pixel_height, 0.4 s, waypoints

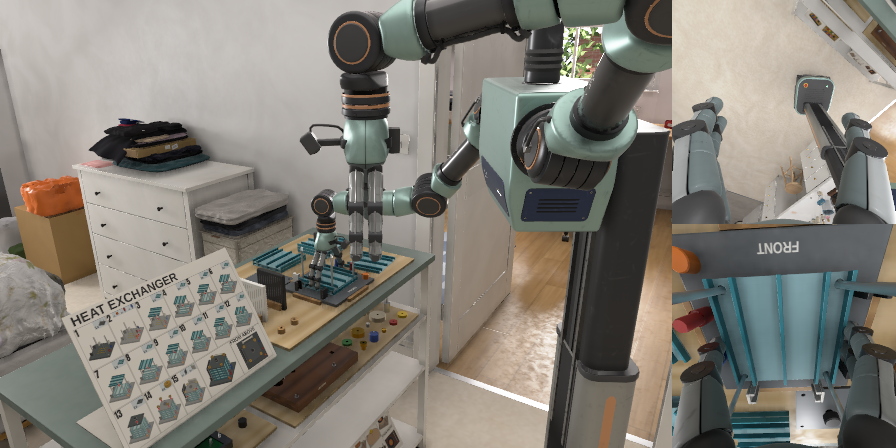R -46 705 1517, 0 100 0, -58 0 -82, 126, tips 0 -74 146, 12 71 147, -12 70 147. L 35 244 668, 0 100 0, 8 0 100, 126, tips 0 75 145, 12 -74 147, -12 -74 147. Base. Camera 759, -1 33 94, 100 3 0

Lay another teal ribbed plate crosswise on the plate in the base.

R327275049500500500487t500508502i500494502m500492502 L367227515 B500500500
